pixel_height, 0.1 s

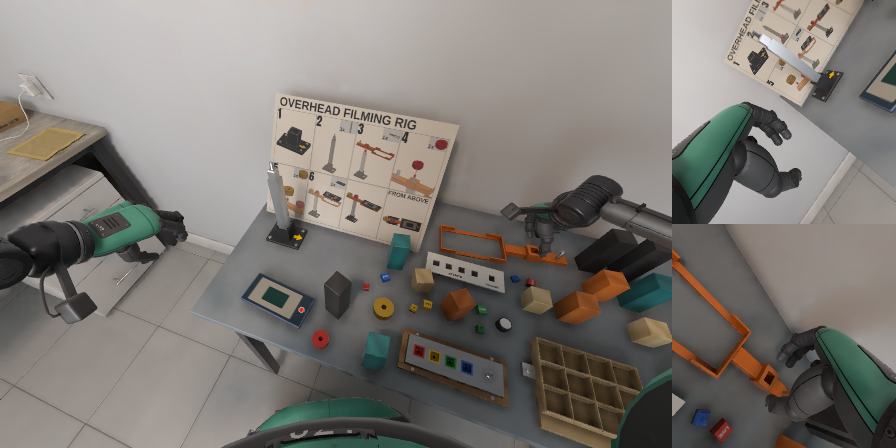R 474 507 362, 30 93 -21, 23 14 96, 45, tips 15 17 125, 24 77 125, 6 77 126, -10 41 66, -21 39 60. L -316 418 288, -8 94 33, -64 21 -74, 40, tips 15 -19 124, 23 -75 126, 6 -74 125, -10 -41 66, -22 -40 59. Base. Head -5 46. Camera 564, 1 78 63, 100 -1 0

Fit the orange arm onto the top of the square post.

R533246037500500499499t500500500i500500500m500500500r500500500l500500500 L165244147500500500499t500500500r500500500l500500500 B500500500
